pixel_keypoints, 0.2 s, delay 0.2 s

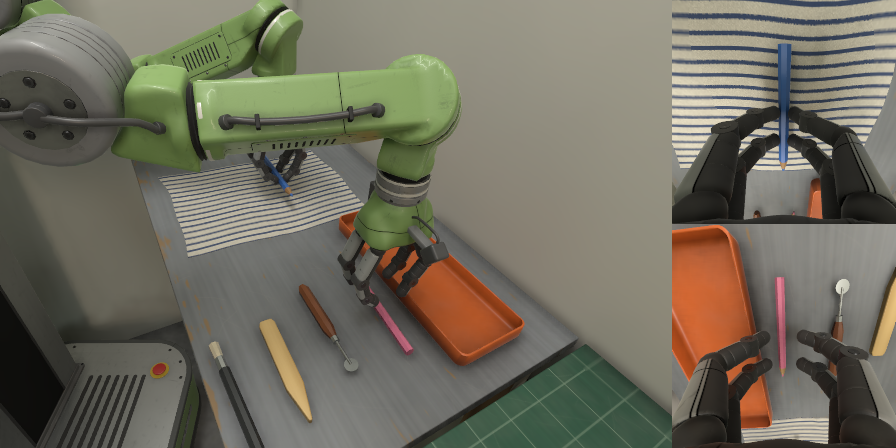R 62 82 541, -7 79 61, -90 22 -38, 29, tips 18 -22 146, 18 22 146, -18 22 146, -18 -22 146. L -113 -100 763, -7 79 62, 89 -24 40, 7, tips 18 11 146, 18 -12 146, -18 -12 146, -18 12 146. Base. Camera 448, 7 -79 -61

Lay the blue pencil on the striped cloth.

R559483502561580503527596500t500500500i500500500m500500500r500500500 L440334502446421500437424503t500491497i500511495m500512495r500488495 B500500500
